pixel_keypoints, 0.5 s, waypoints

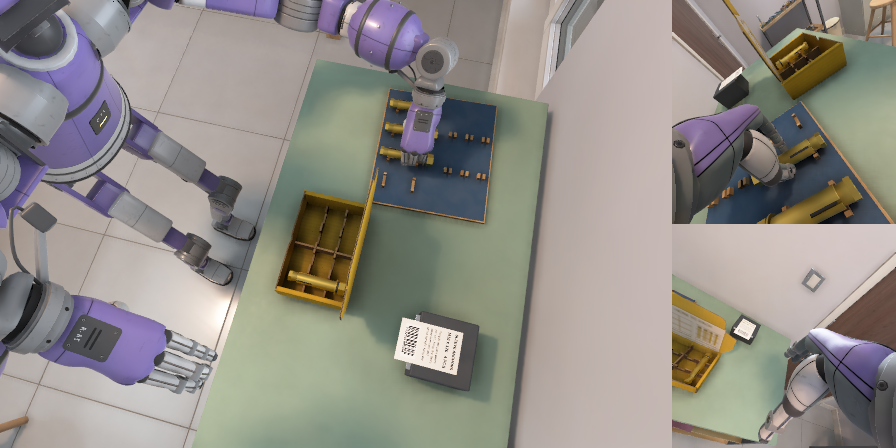R -206 139 525, 3 32 95, 91 37 -15, 96, tips 15 -12 123, 21 106 124, 4 106 125, -13 107 122. L 159 -154 974, 3 32 95, 20 -93 30, 6, tips 15 -32 124, 17 -63 125, 6 -44 71, -10 -40 63. Base. Camera 912, -3 -32 -95

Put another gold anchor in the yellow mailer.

R277658500 L579342469571381472570393474t503470486i504528487m500500494r500499494
